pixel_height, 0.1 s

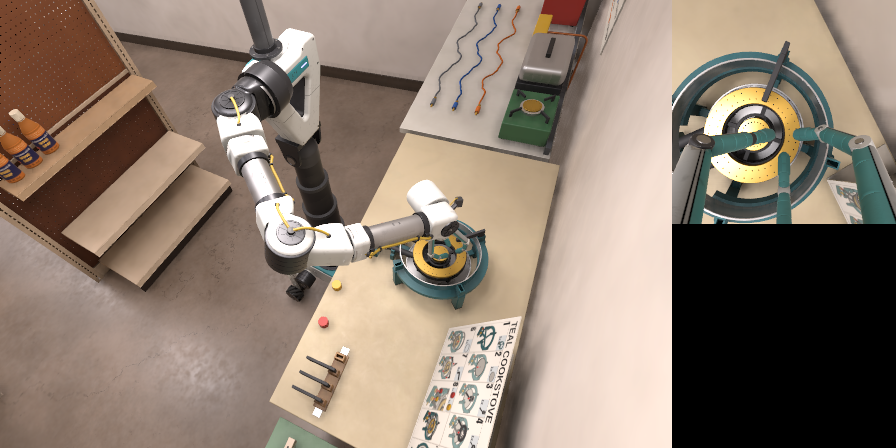R 196 1041 591, 29 95 6, 15 1 -99, 26, tips 0 -19 199, 17 10 200, -17 10 199. Base. Camera 1222, -12 82 56, 99 14 0

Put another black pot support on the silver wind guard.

R432264175499509501500t500500500i500500500m500500501 B500500500
